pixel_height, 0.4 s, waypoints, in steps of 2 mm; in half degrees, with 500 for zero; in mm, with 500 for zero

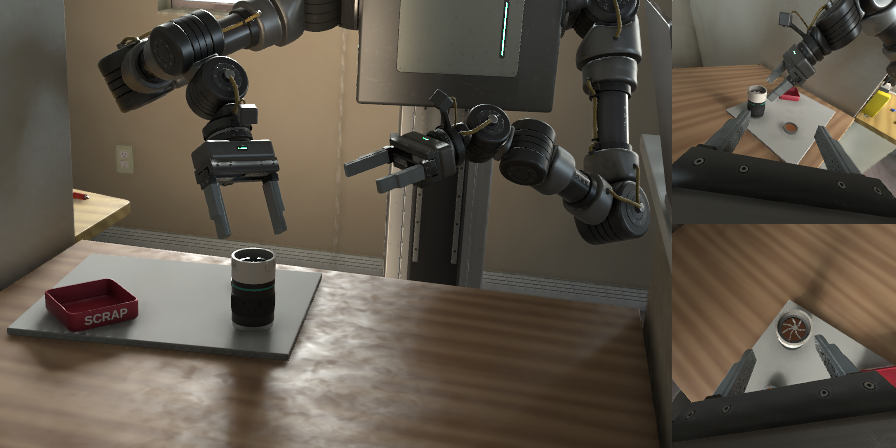R -99 416 1257, 29 82 -50, -78 -10 -62, 82. L 63 372 1384, -86 24 -45, -46 1 89, 90. Camera 1351, 1 31 95, 100 -4 0

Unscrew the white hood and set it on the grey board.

R255226473545568489500 L330215465498490504500
